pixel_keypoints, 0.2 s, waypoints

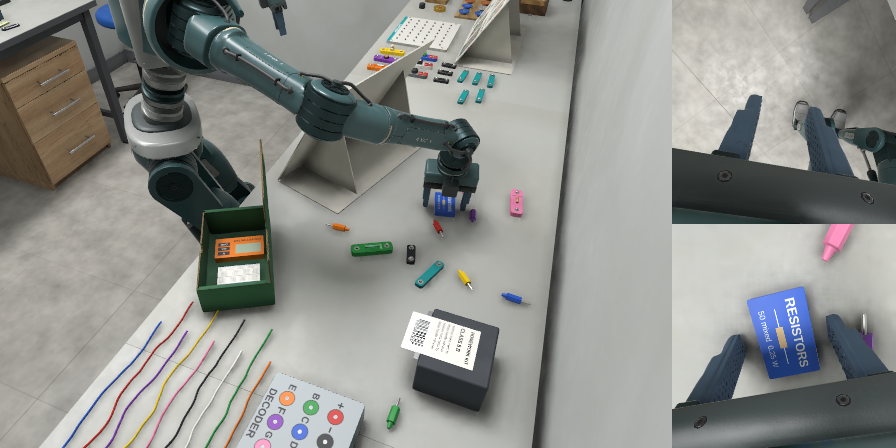R 250 -49 1149, 4 57 82, 99 12 -12, 74. L -173 -611 1557, 14 69 71, 34 64 -69, 40. Base. Camera 1558, 0 -73 -68

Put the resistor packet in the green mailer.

R615418502584466502628472502 L435150500447212500442202500 B500500500
